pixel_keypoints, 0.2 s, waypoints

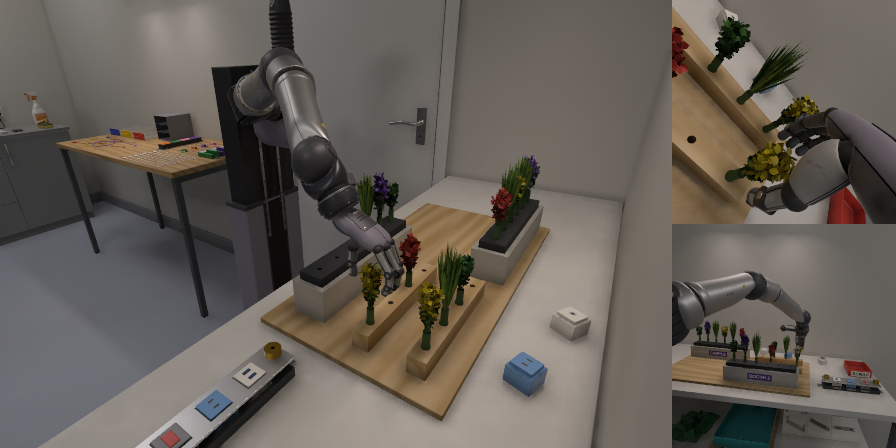R 58 83 588, 3 91 40, 80 22 -56, 58, tips 12 4 104, 18 74 105, 3 74 105, -11 75 102. Base. Camera 453, -3 -91 -41

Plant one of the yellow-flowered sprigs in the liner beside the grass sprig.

R536471500517568496554588505t500506500i500495500m500495500r500494500 B500500500
